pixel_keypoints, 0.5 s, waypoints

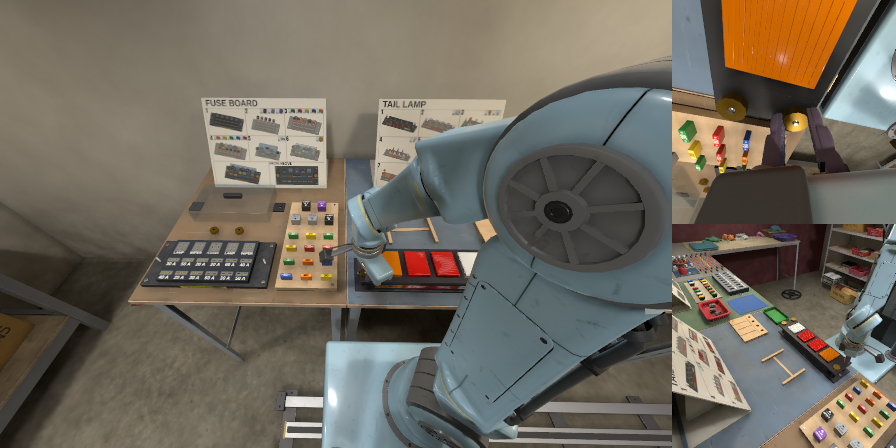R 66 109 574, 0 66 75, 45 67 -59, 23. Base. Camera 575, 0 -66 -76

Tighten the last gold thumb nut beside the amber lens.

R535518501530555498527571505 B500499500
